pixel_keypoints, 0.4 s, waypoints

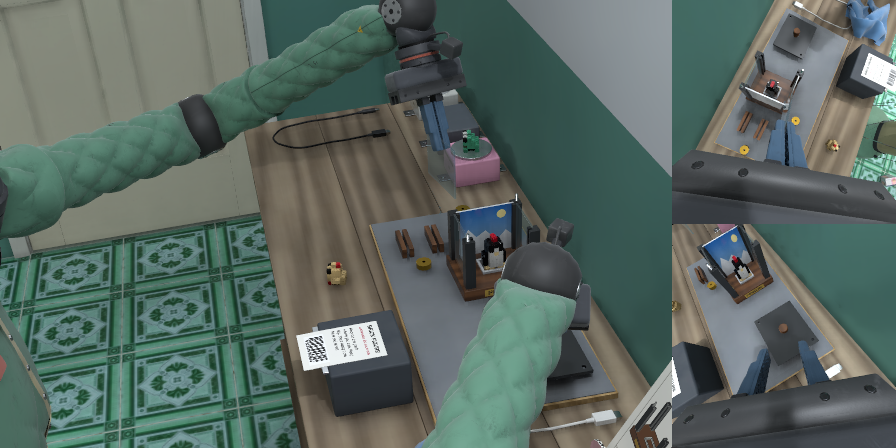R 265 127 1276, 20 30 93, 97 3 -22, 40. L 160 -125 1528, 25 96 10, -93 27 -26, 2. Camera 1732, -9 -84 -54

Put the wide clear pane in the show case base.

R703613500 L590278467618391473625384476
